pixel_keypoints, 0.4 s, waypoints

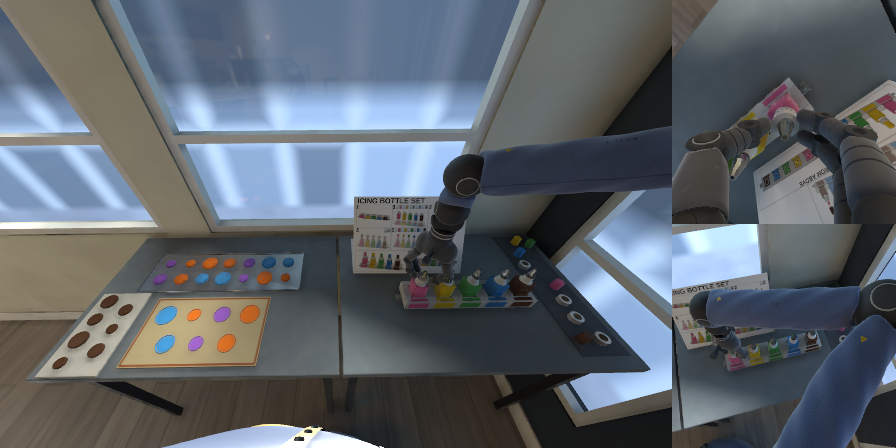R 282 164 716, 1 75 66, -73 -45 52, 32, tips 0 -28 175, 15 25 177, -15 29 178. Base. Camera 1526, 0 -75 -66

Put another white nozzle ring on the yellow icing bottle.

R613514422610565428589551433t500497501i500506501m500502500 B500500500
